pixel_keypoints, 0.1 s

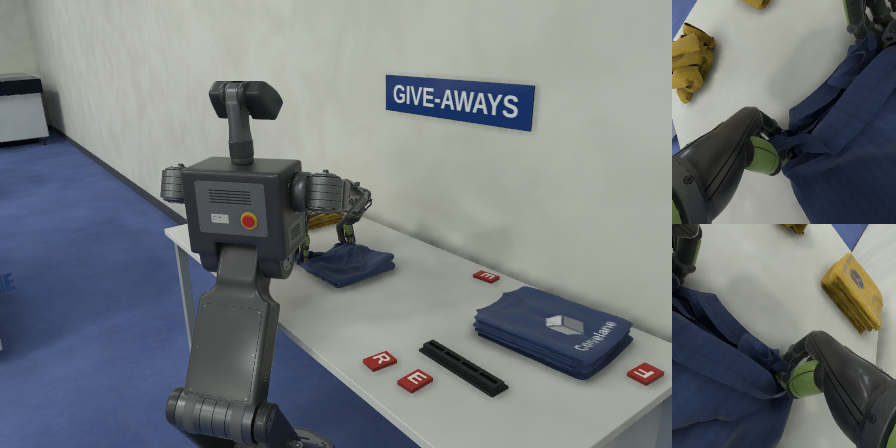R 47 86 2158, 17 97 19, -65 -3 76, 0, tips 16 44 121, 20 57 125, 4 59 125, -12 52 122, -28 53 110. L -113 135 2034, 18 98 3, 37 -4 -93, 5, tips 15 -41 122, 18 -61 125, 3 -61 125, -13 -55 122, -28 -57 109. Base. Camera 828, -3 -94 -34

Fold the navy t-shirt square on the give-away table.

R506489500513534500509533500t506535478i499474488m501486494r500500500l500500500 L463506500469554503468554498t507463477i502525489m501513494r500500500l500500500 B500500500
